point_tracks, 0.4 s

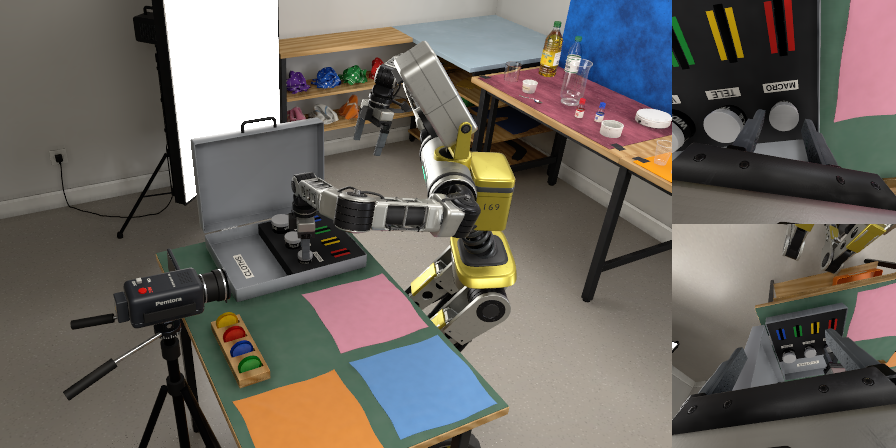R 94 -242 1950, -25 88 41, 47 48 -74, 110. L -88 70 1832, -3 84 54, 11 54 -83, 52. Base. Camera 1130, 3 -84 -54
0: (377.5, 104.9, 1.900)
1: (355.6, 134.5, 1.998)
2: (377.6, 151.4, 1.902)
10: (304.0, 211.8, 1.767)
11: (304.9, 255.2, 1.802)
12: (303.2, 240.6, 1.862)
base: (0.000, 0.000, 0.000)

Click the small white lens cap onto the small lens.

0: (377.5, 105.0, 1.901)
1: (355.6, 134.6, 1.998)
2: (377.6, 151.5, 1.902)
10: (303.9, 216.5, 1.775)
11: (304.8, 259.7, 1.810)
12: (303.1, 245.0, 1.870)
